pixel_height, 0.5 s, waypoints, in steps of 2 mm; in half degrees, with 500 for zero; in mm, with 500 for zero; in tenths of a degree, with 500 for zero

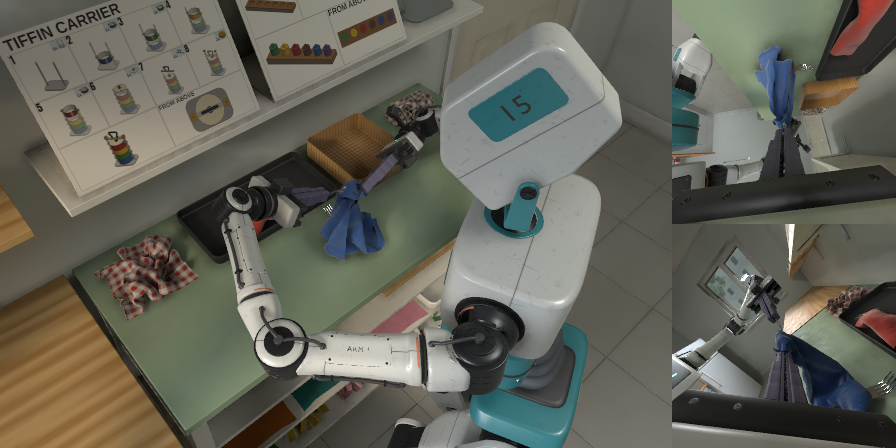R 75 979 1013, -62 15 -77, -42 77 48, 2. L -29 922 930, 63 47 61, -68 -2 73, 3. Base. Camera 1942, 0 74 67, 100 0 0

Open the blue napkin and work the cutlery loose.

R368185480501500499498 L319193511501499499497 B500500500
